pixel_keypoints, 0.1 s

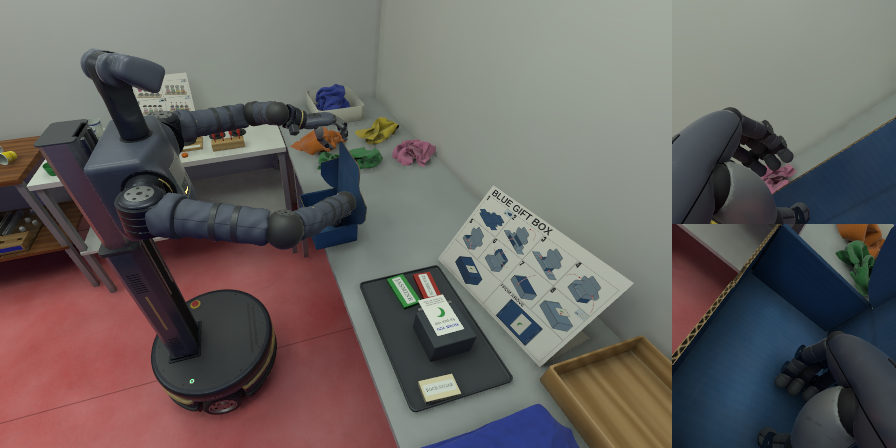R -4 12 1272, 5 74 67, -24 -65 72, 39, tips 16 19 124, 21 72 125, 4 73 125, -13 74 122, -27 77 109. L 4 -279 1141, 48 55 68, -82 55 13, 40, tips 15 -19 124, 21 -74 125, 4 -75 125, -12 -75 122, -27 -77 109. Base. Camera 867, -2 -75 -66

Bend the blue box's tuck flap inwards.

R496471506499513510496502502t500504500i500500501m500500500r500500500l500500500 L489343518501388516513376517t500500500i500500500m500500500r500500500l500500500
